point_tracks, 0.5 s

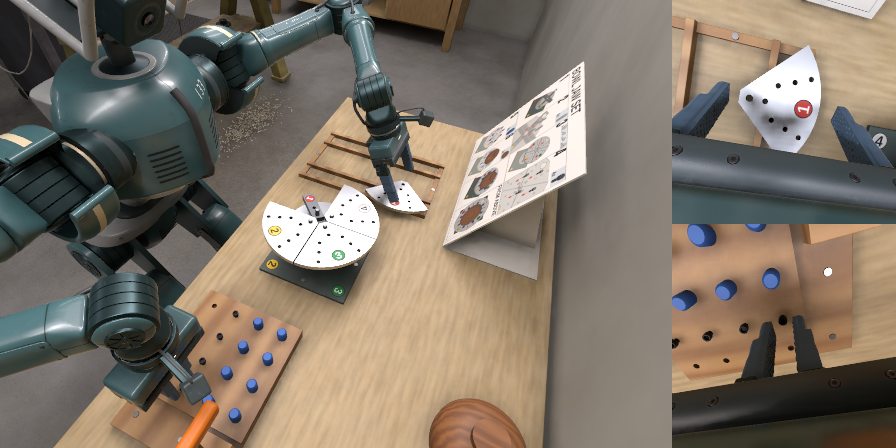R -225 226 536, -5 67 74, -41 66 -63, 19. L 146 -98 841, 35 74 58, -41 67 -62, 106. Base. Camera 617, 5 -67 -75
0: (151.0, 346.0, 0.447)
1: (186.1, 369.1, 0.548)
2: (167.7, 394.6, 0.524)
10: (385.5, 132.3, 0.771)
11: (391.3, 197.2, 0.801)
12: (408.1, 163.2, 0.880)
base: (0.000, 0.000, 0.000)

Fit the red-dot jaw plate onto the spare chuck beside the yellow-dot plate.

0: (151.0, 346.2, 0.447)
1: (186.0, 369.3, 0.548)
2: (167.6, 394.8, 0.524)
10: (383.2, 144.8, 0.797)
11: (388.6, 207.9, 0.825)
12: (405.6, 173.3, 0.906)
